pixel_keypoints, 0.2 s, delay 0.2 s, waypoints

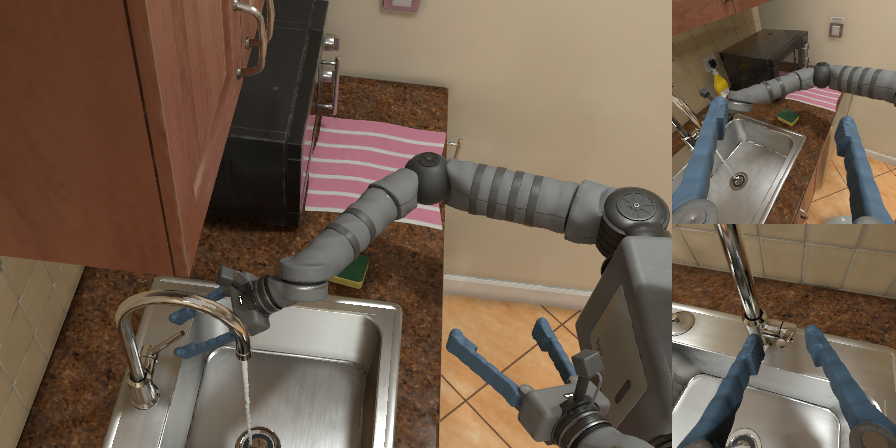R -269 194 1378, -86 41 29, -23 -84 49, 49. L 217 149 1038, -39 -52 76, 90 -5 42, 124. Camera 2249, 6 -62 -78

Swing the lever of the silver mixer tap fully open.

R428604486374674484367612488 L715759500
